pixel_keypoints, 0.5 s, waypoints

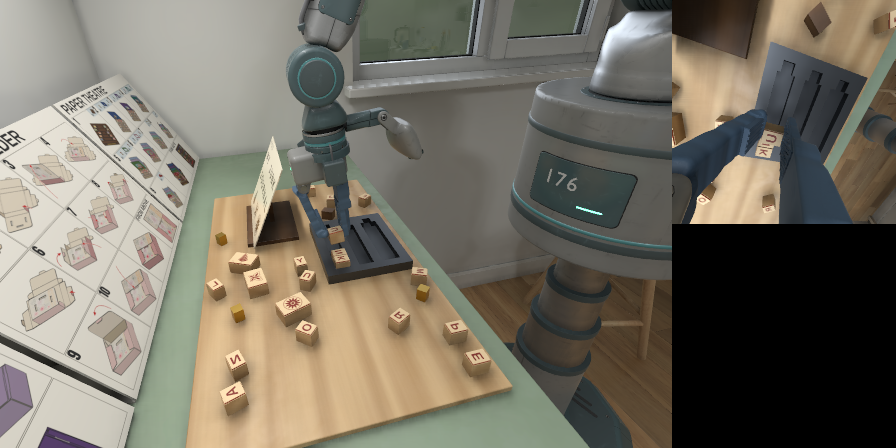R 7 5 613, 15 84 52, 96 -25 13, 23. Base. Camera 381, -4 -86 -51

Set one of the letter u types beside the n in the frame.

R493418509494516509513509507 B500500500
